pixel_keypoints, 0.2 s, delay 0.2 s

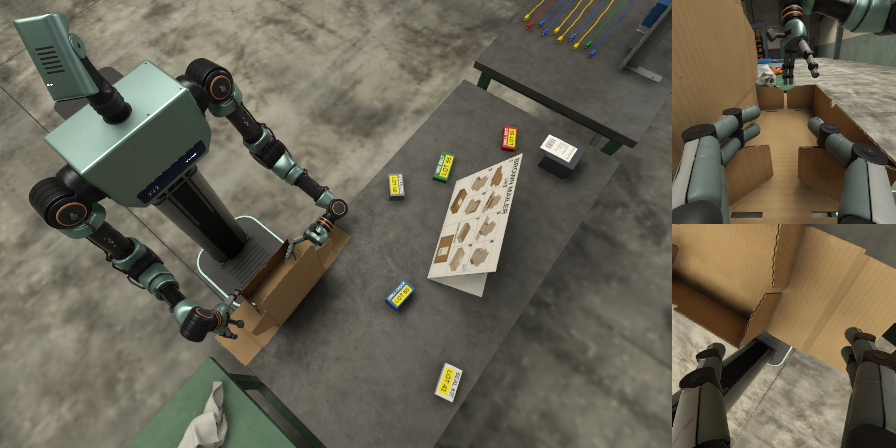R -331 295 1211, 16 11 98, -16 98 -9, 126, tips 0 -76 145, 12 74 146, -12 74 147. L -137 128 1274, -60 77 -23, -78 -50 38, 52, tips 0 35 145, 12 -34 146, -12 -35 147. Base. Camera 2093, -6 -40 -91

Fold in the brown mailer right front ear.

R380641499402601499393667499t500501500i500500500m500499501 L480517503450546504467566501t500501501i500500500m500500500 B500500505
